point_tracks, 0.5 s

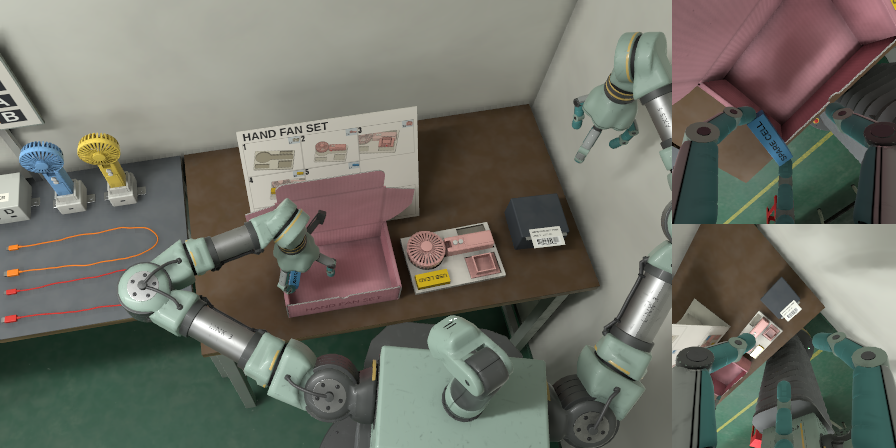R 495 -161 1283, 0 46 89, 41 81 -42, 73, tips 0 -44 147, 39 22 146, -38 22 146. L -72 102 1460, 10 44 89, 99 5 -14, 85, tips 0 60 147, 40 -21 148, -41 -21 148. Base. Camera 2299, 0 -46 -89
0: (613.0, 101.2, 1.176)
1: (576.4, 122.0, 1.302)
2: (603.9, 158.1, 1.263)
3: (0.000, -0.044, 0.147)
4: (0.039, 0.022, 0.146)
5: (-0.038, 0.022, 0.146)
10: (294.0, 247.3, 1.353)
11: (326.0, 270.7, 1.452)
12: (279.3, 268.0, 1.467)
13: (0.000, 0.060, 0.147)
14: (0.040, -0.021, 0.148)
15: (-0.041, -0.021, 0.148)
base: (0.000, 0.000, 0.000)

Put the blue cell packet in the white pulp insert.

0: (613.5, 101.1, 1.176)
1: (576.8, 121.9, 1.302)
2: (604.3, 158.0, 1.264)
4: (0.038, 0.022, 0.146)
10: (380.9, 237.3, 1.368)
11: (392.7, 278.3, 1.451)
12: (362.4, 253.7, 1.485)
14: (0.031, -0.020, 0.148)
15: (-0.032, -0.019, 0.147)
